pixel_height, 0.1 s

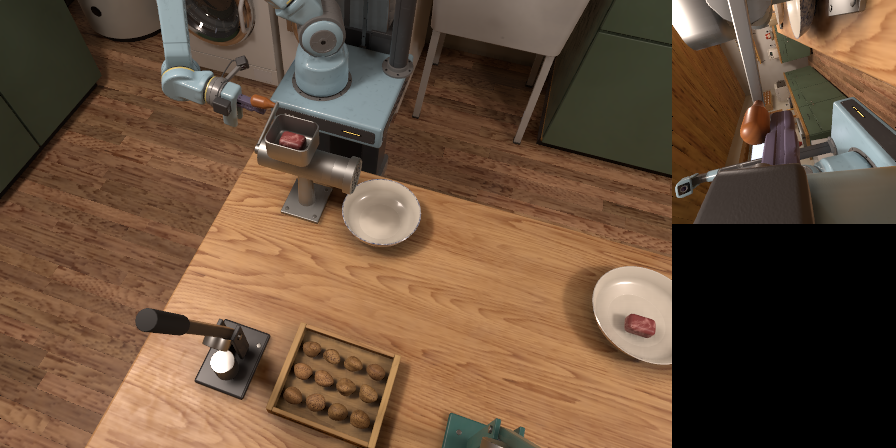R -168 819 812, 93 13 -34, -12 99 5, 0. Base. Camera 959, 0 85 53, 100 0 0

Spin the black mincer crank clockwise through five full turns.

R256092197499499499500 B500500500
